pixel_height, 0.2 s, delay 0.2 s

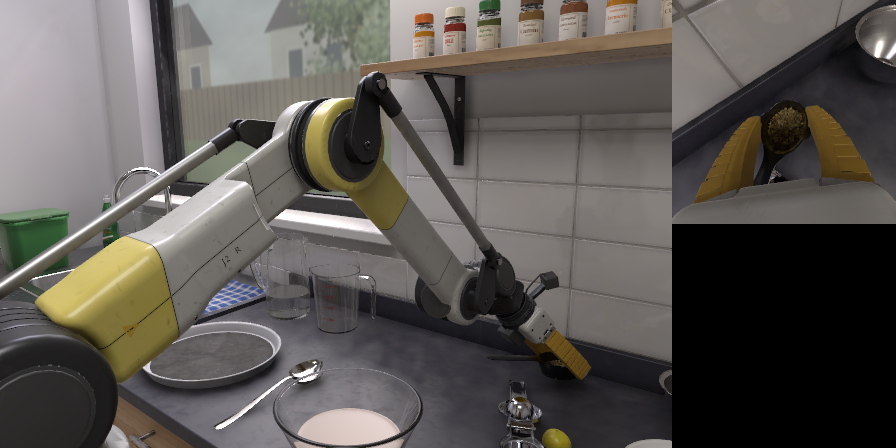R 415 448 894, 65 72 25, 36 0 -93, 65. Camera 496, -1 19 98, 100 3 0

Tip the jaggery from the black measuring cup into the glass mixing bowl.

R565340090500500500494
